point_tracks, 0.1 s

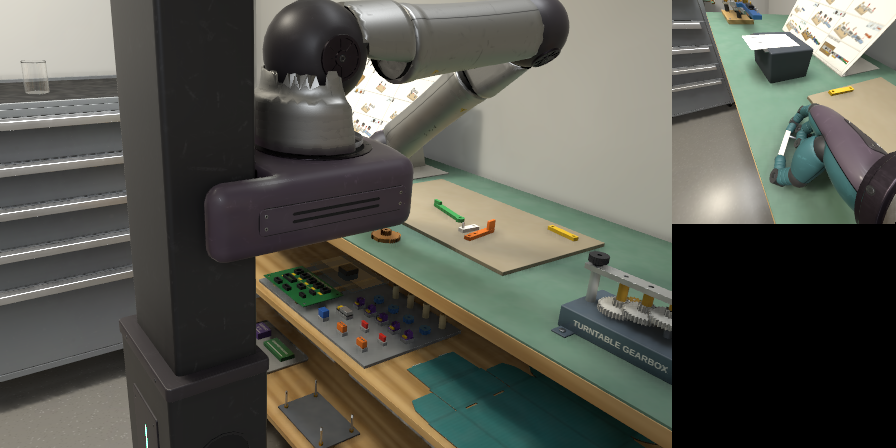R -10 -17 1311, -51 77 38, 18 -34 92, 23, tips 17 21 107, 17 73 107, 6 43 66, -10 41 58, -21 39 53. Base. Camera 1301, 4 -93 -36
0: (360.1, 168.9, 1.265)
1: (328.5, 218.1, 1.292)
2: (332.2, 211.4, 1.331)
3: (0.017, 0.021, 0.107)
4: (0.017, 0.073, 0.107)
5: (0.006, 0.043, 0.066)
6: (-0.010, 0.041, 0.058)
7: (-0.021, 0.039, 0.053)
base: (0.000, 0.000, 0.000)

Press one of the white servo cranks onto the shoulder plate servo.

0: (359.8, 165.9, 1.264)
1: (328.8, 214.1, 1.297)
2: (331.2, 209.8, 1.322)
3: (0.017, 0.028, 0.105)
4: (0.018, 0.068, 0.105)
5: (0.006, 0.043, 0.063)
7: (-0.021, 0.040, 0.052)
